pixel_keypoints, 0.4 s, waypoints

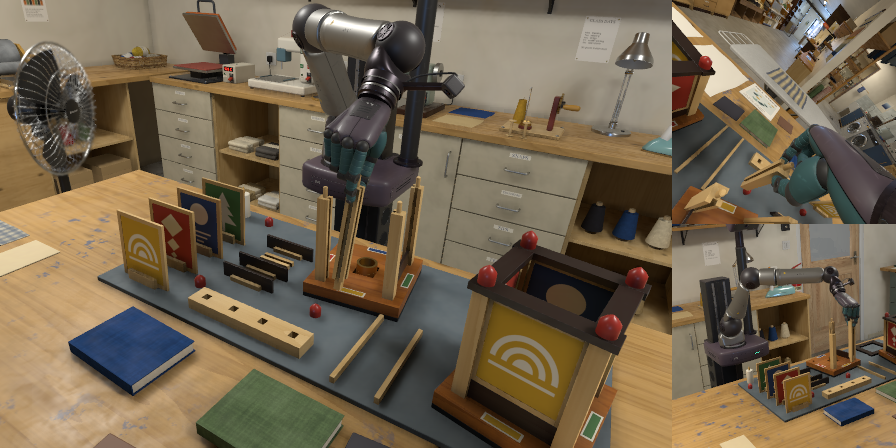R 28 -48 677, -16 91 39, -45 29 -84, 7, tips 15 31 124, 16 60 126, 7 45 62, -10 43 56, -22 42 51. Base. Camera 493, 5 -90 -44

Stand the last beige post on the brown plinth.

R565314736542409704540410716t501511497i502489497m500500500r500500500l500500500 B500500500
